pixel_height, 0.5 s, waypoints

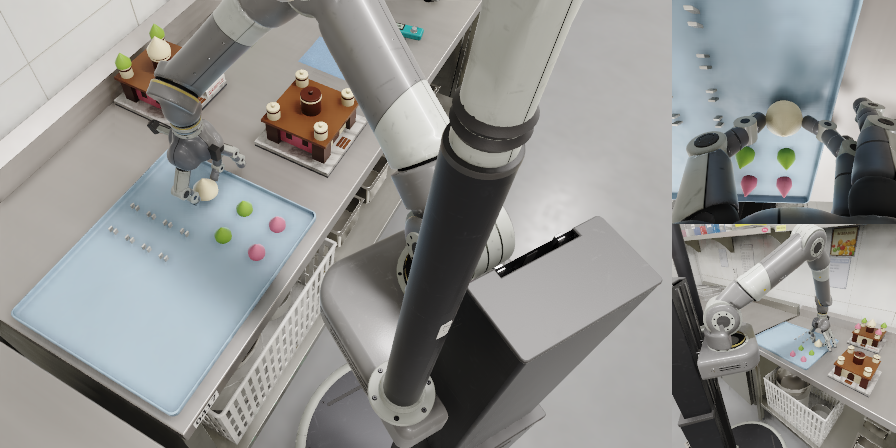R -275 986 772, 0 100 0, 49 0 87, 48, tips 0 -36 176, 30 98 175, 0 34 177, -30 95 176. Base. Camera 1031, 1 83 56, 100 -1 0

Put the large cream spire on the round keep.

R221143133500499500486t500511498i500499500m500483496r500499500 B500500500
